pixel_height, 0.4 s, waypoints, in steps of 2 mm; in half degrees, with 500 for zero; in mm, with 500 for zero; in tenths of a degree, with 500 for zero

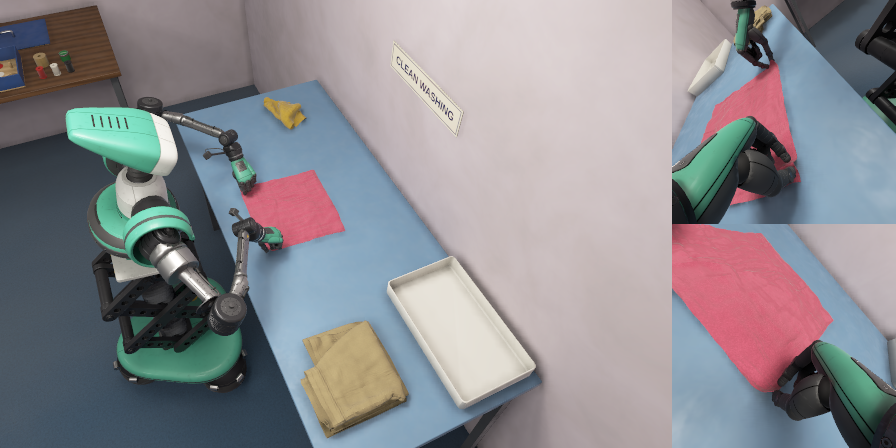R -209 1500 1110, -6 100 -5, 78 8 62, 0, tips 15 36 124, 16 58 125, 7 43 71, -10 41 62, -22 39 56. L -336 1502 1395, 0 100 0, -55 0 83, 0, tips 15 -36 124, 16 -58 125, 6 -43 72, -10 -41 62, -22 -40 56. Base. Camera 2320, 2 77 63, 100 -2 0

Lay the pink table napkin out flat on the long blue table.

R267248410498498502512t499491500i499508500m500501502r500500503l501500503 L242189409500500500511t500509501i499491500m500500503r500500503l500500502 B500500500
